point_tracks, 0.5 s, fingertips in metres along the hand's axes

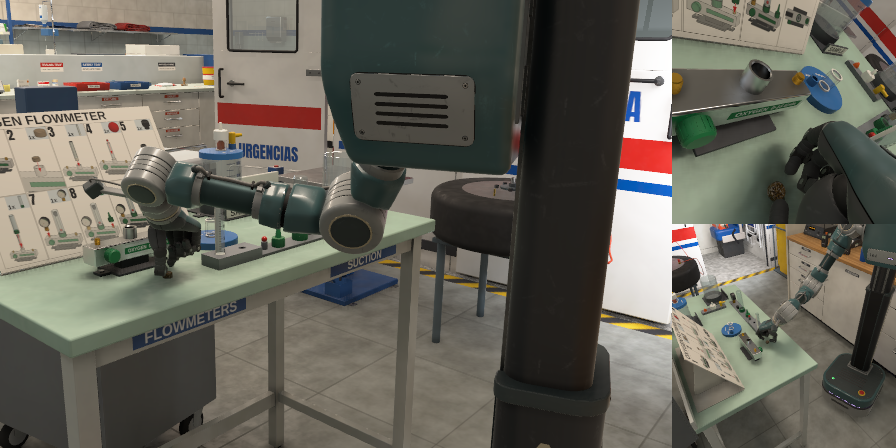R -296 85 1193, -2 96 28, 9 -28 96, 14, tips 17 26 106, 17 68 108, 6 44 74, -10 40 65, -21 39 59. Base. Camera 395, 2 -97 -25
0: (164.3, 205.2, 1.159)
1: (164.5, 274.2, 1.176)
2: (170.8, 267.5, 1.209)
3 thumb: (0.017, 0.026, 0.106)
4 index: (0.017, 0.068, 0.108)
5 middle: (0.006, 0.044, 0.074)
6 ring: (-0.010, 0.040, 0.065)
7 little: (-0.021, 0.039, 0.059)
base: (0.000, 0.000, 0.000)

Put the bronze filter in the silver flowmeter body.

0: (165.1, 208.2, 1.162)
1: (166.9, 277.1, 1.179)
2: (169.1, 270.2, 1.212)
6 ring: (-0.010, 0.040, 0.066)
